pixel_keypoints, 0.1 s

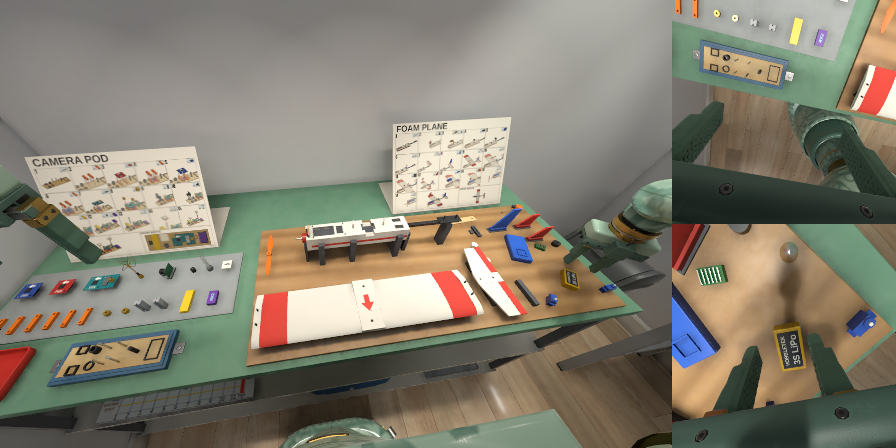R 641 101 584, 0 68 73, 87 36 -33, 45. L -379 44 283, 0 69 72, 99 -10 10, 110. Base. Head -8 46. Camera 564, 0 -69 -72

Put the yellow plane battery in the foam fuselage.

R786513498729553491758562505 L105432500 B500500500
